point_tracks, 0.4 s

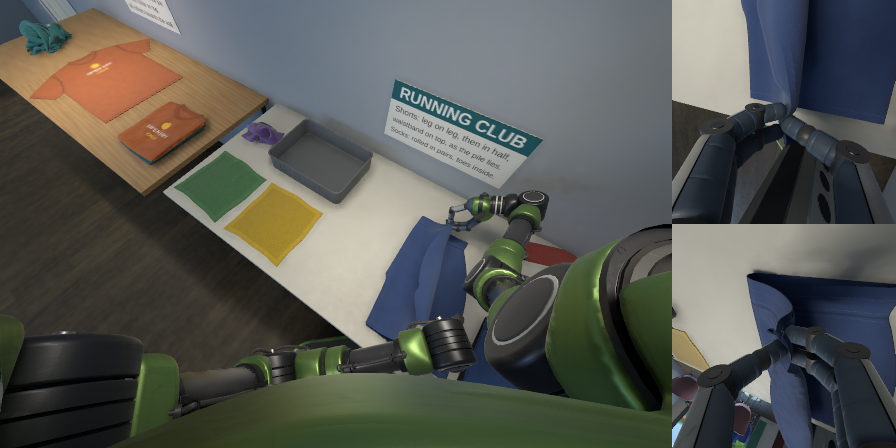R 412 -4 926, -47 40 79, 76 63 13, 0, tips 0 -5 141, 12 9 145, -12 9 145. L 220 298 682, -16 18 97, 79 61 2, 0, tips 0 5 141, 12 -6 144, -12 -7 144. Base. Camera 1720, 0 -48 -87
0: (481.4, 206.5, 0.832)
1: (448.7, 220.0, 0.925)
2: (452.7, 223.6, 0.928)
3: (0.000, -0.005, 0.141)
4: (0.012, 0.009, 0.145)
5: (-0.012, 0.009, 0.145)
10: (445.2, 350.2, 0.565)
11: (422.0, 339.0, 0.682)
12: (416.0, 334.4, 0.681)
13: (0.000, 0.005, 0.141)
14: (0.012, -0.006, 0.144)
15: (-0.012, -0.007, 0.144)
base: (0.000, 0.000, 0.000)

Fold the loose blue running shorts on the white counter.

0: (487.2, 218.0, 0.837)
1: (454.4, 227.7, 0.936)
2: (458.2, 231.3, 0.939)
3: (0.000, 0.016, 0.128)
4: (0.012, -0.012, 0.134)
5: (-0.012, -0.012, 0.135)
10: (467.7, 374.0, 0.587)
11: (436.1, 354.1, 0.704)
12: (431.0, 350.0, 0.700)
13: (0.000, -0.016, 0.127)
14: (0.012, 0.012, 0.134)
15: (-0.012, 0.012, 0.134)
